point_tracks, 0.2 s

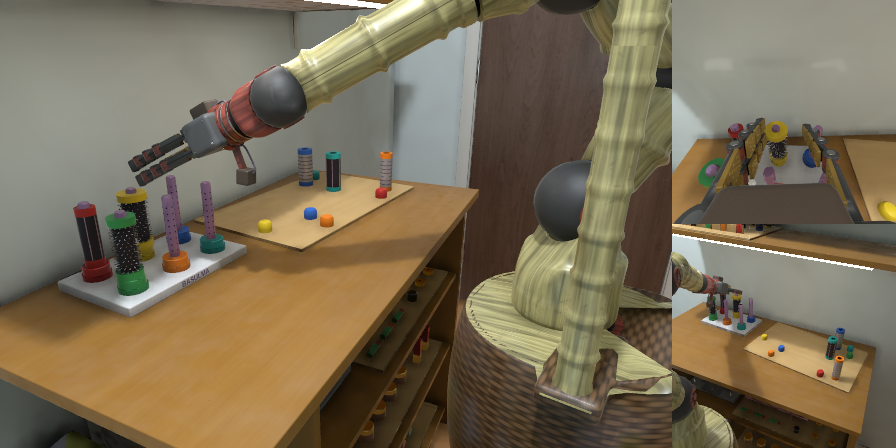R -299 -100 832, -80 27 53, 44 -33 83, 59. Camera 390, -1 -93 -36
0: (204.7, 138.0, 0.768)
1: (140.0, 169.6, 0.799)
2: (174.7, 158.7, 0.865)

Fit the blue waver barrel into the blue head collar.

0: (220.0, 118.1, 0.774)
1: (157.6, 147.8, 0.815)
2: (193.3, 139.1, 0.877)
